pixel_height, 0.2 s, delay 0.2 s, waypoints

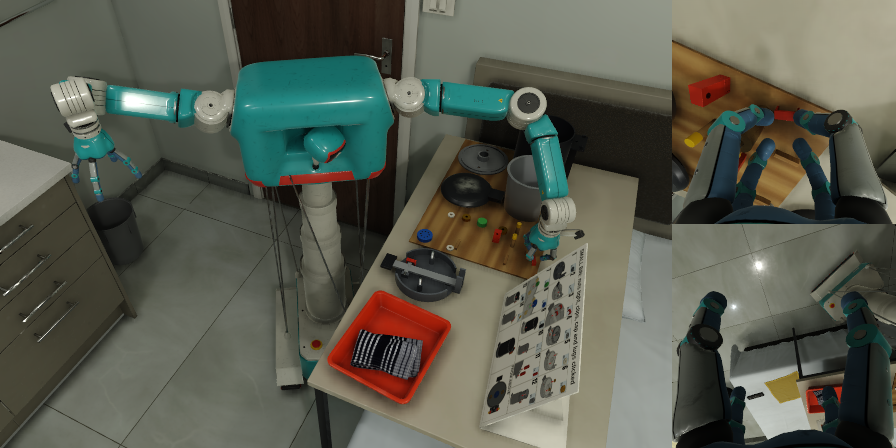R -569 789 994, 0 100 0, 100 0 8, 126, tips 0 -73 123, 72 0 123, 0 72 123, -72 0 123. L 548 1182 1077, 2 98 22, 63 16 -76, 30, tips 0 22 123, 22 0 123, 0 -22 123, -22 0 123. Base. Camera 1239, -2 70 72, 100 3 0

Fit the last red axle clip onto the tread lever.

R106176450i500500500r500500500 L534255037500500500501t500501499i500500500m500500500r500500500 B499500500
